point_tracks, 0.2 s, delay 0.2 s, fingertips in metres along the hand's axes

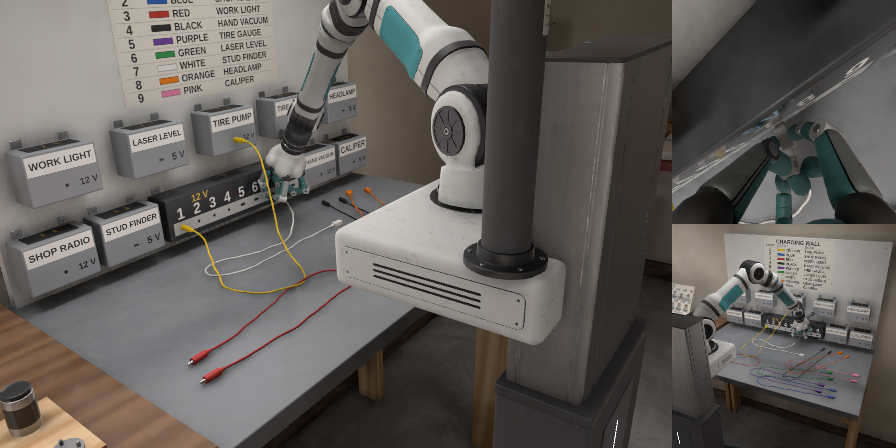R -162 -82 1481, -37 69 62, 68 66 -33, 39, tips 0 28 100, 13 3 144, 16 22 108, -16 22 108, -16 1 145. Base. Camera 526, -5 -93 -36
0: (287.2, 156.2, 1.407)
1: (265.6, 184.3, 1.491)
2: (280.1, 198.6, 1.472)
3 thumb: (0.000, 0.028, 0.100)
4 index: (0.013, 0.003, 0.144)
5 middle: (0.016, 0.022, 0.108)
6 ring: (-0.016, 0.022, 0.108)
7 little: (-0.016, 0.001, 0.145)
base: (0.000, 0.000, 0.000)

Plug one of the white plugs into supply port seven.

0: (286.2, 154.4, 1.408)
1: (264.6, 182.5, 1.492)
2: (279.0, 196.7, 1.473)
4 index: (0.002, -0.001, 0.139)
6 ring: (-0.016, 0.022, 0.109)
7 little: (-0.003, -0.001, 0.140)
